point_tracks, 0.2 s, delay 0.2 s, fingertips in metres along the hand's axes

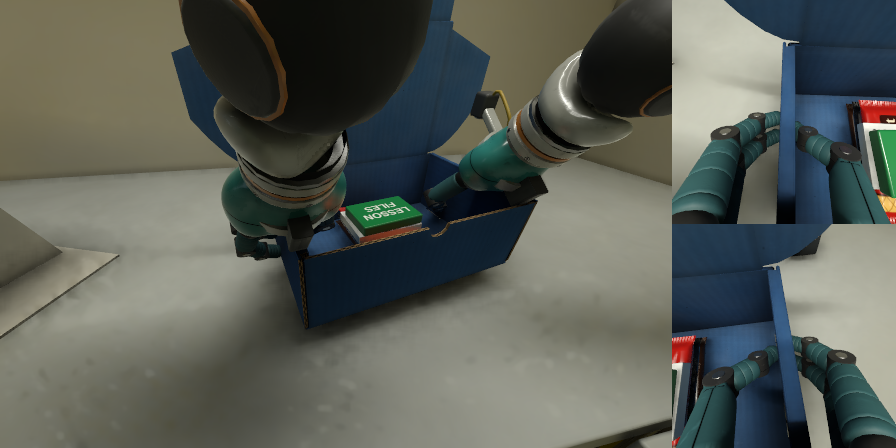R 163 -30 372, -13 31 94, 96 -19 19, 4, tips 0 -13 144, 12 8 146, -12 8 146. L -62 16 292, -23 35 91, 93 -18 31, 3, tips 0 12 145, 12 -9 146, -12 -9 147. Base. Head -11 31. Camera 1048, 0 -85 -52
0: (510.7, 156.8, 0.259)
1: (439.7, 203.9, 0.370)
2: (454.0, 201.1, 0.374)
3 thumb: (0.000, -0.013, 0.144)
4 index: (0.012, 0.008, 0.146)
5 middle: (-0.012, 0.008, 0.146)
10: (287.2, 187.2, 0.183)
11: (290.9, 235.5, 0.296)
12: (270.4, 239.5, 0.288)
13 thumb: (0.000, 0.012, 0.145)
14 index: (0.012, -0.009, 0.146)
15 middle: (-0.012, -0.009, 0.147)
base: (0.000, 0.000, 0.000)
head: (-0.199, 0.549)

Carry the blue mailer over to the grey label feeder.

0: (506.3, 156.8, 0.260)
1: (438.7, 203.5, 0.372)
2: (450.9, 201.2, 0.375)
3 thumb: (0.000, 0.004, 0.136)
4 index: (0.012, -0.004, 0.140)
5 middle: (-0.012, -0.012, 0.136)
10: (280.6, 184.8, 0.187)
11: (286.4, 233.5, 0.299)
12: (269.0, 236.6, 0.294)
13 thumb: (0.000, -0.011, 0.133)
14 index: (0.012, 0.008, 0.137)
15 middle: (-0.012, 0.011, 0.138)
head: (-0.197, 0.549)
